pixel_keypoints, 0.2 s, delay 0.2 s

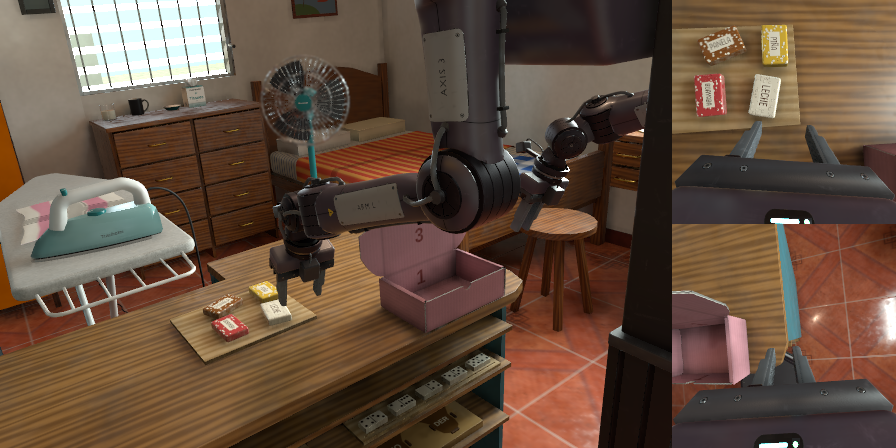R 405 1 1170, -25 82 51, 84 -9 54, 24. L -70 135 1039, -8 76 64, 90 -22 38, 62. Base. Camera 553, -9 -93 -35

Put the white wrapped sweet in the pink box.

R707428499676500500689498499 L438538539458595535419610539
